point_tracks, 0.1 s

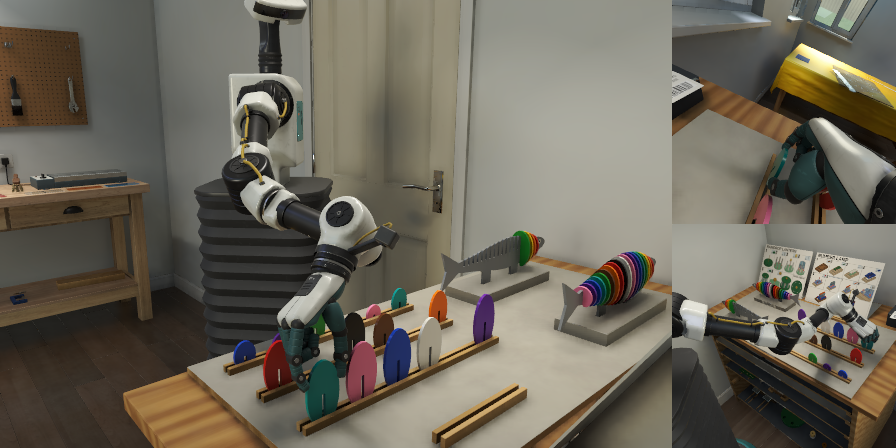R -20 205 711, 17 98 -3, -78 12 -62, 29, tips 15 16 124, 15 76 125, 6 44 70, -10 40 62, -21 39 56. Base. Camera 439, -1 -98 -22
0: (305.0, 286.7, 0.714)
1: (334.2, 368.6, 0.726)
2: (305.7, 379.4, 0.696)
3: (0.015, 0.016, 0.124)
4: (0.015, 0.076, 0.125)
5: (0.006, 0.044, 0.070)
6: (-0.010, 0.040, 0.062)
7: (-0.021, 0.039, 0.056)
base: (0.000, 0.000, 0.000)

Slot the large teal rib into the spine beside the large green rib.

0: (304.5, 280.2, 0.711)
1: (329.7, 364.1, 0.719)
2: (309.6, 371.5, 0.698)
3: (0.015, 0.029, 0.122)
4: (0.016, 0.065, 0.123)
5: (0.006, 0.044, 0.067)
6: (-0.010, 0.040, 0.060)
7: (-0.020, 0.039, 0.054)
